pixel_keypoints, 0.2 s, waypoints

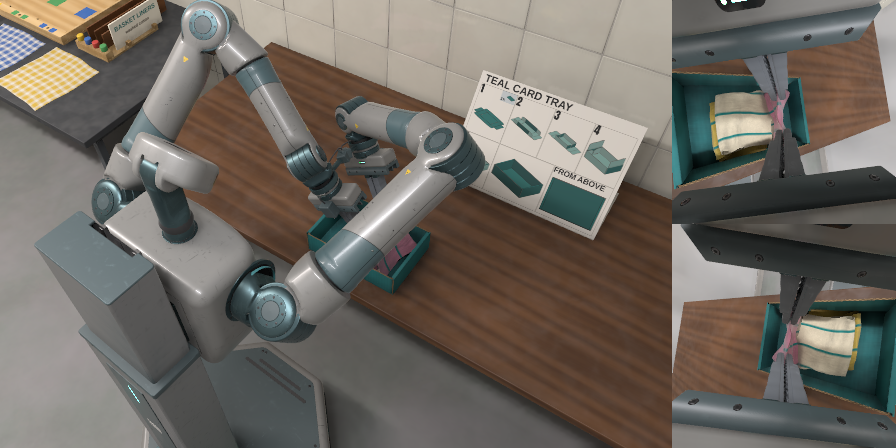R 126 -21 1501, 32 88 36, -68 -5 73, 3. L 79 30 1460, 55 63 55, 69 4 -73, 3. Base. Camera 1257, -4 -64 -77

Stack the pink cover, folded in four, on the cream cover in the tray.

R528419513546485514541485511 L497468514527517514523517510 B500500500
